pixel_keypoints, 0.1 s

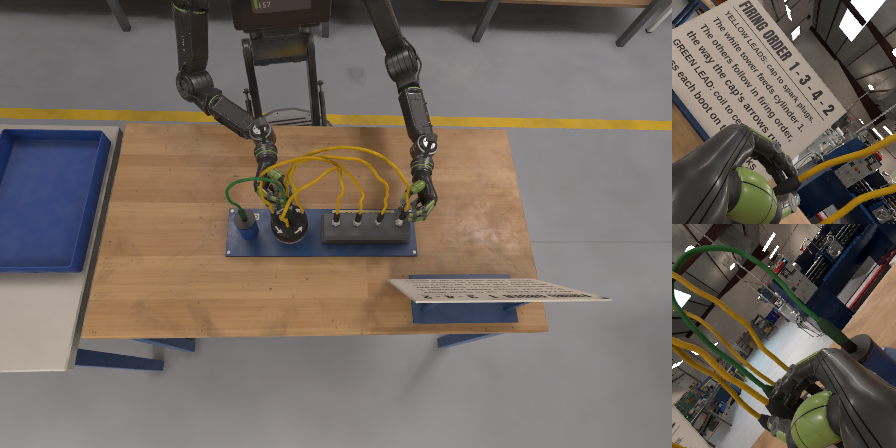R -132 -69 1049, 75 63 -21, -66 68 -33, 11, tips 15 33 124, 25 59 125, 7 60 125, -10 43 56, -22 42 51. L 187 -33 1056, -73 62 -30, -69 -68 25, 11, tips 14 -33 124, 24 -58 125, 6 -60 125, -10 -43 56, -22 -42 51. Base. Camera 1111, 6 -37 -93

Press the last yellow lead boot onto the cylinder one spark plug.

R418422504452457503447465506t502517494i499493498m499493497r500500500l501499500 L598442504565477502571485505t502483494i498508497m499507497r500501500l501500500 B500500500
